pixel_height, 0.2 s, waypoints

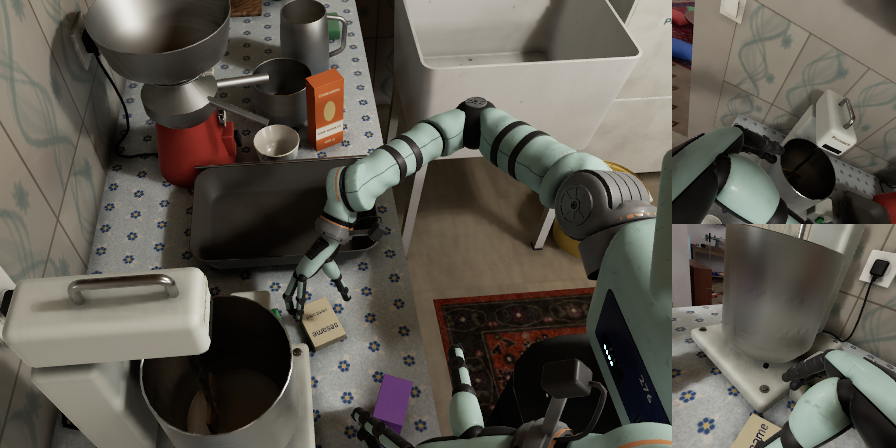R -23 863 506, 19 86 -48, -90 -4 -43, 78, tips 13 -6 105, 18 85 106, 3 85 106. L 64 487 203, -28 40 87, 81 -39 44, 81, tips 13 10 103, 18 -89 104, 3 -89 105. Camera 950, 0 79 62, 100 0 0

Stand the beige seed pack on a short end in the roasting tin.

R321306079500500500501t500500501i500500500m500500500 L409387463500500500500
